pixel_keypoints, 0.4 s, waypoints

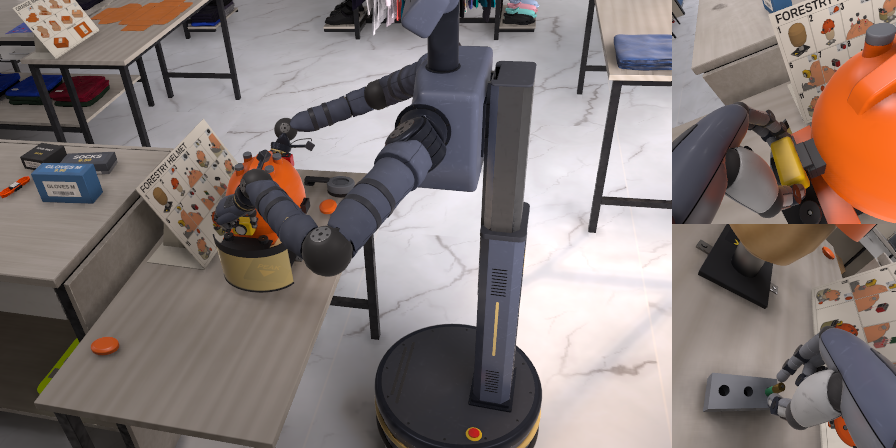R -190 -78 2062, 4 84 54, -52 48 -71, 6, tips 15 32 124, 16 62 125, 6 44 75, -10 40 66, -21 39 59. L -236 -2 1639, 19 54 82, 96 7 -27, 47, tips 14 -17 124, 23 -79 125, 5 -79 125, -10 -43 56, -22 -42 51. Base. Camera 1163, -9 -81 -58

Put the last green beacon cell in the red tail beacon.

R436412500441460498438464502t500505500i501493500m500500499r500500500l500500500 L391457500415499501397496499t505454483i498524495m500525492r500500500l500500500
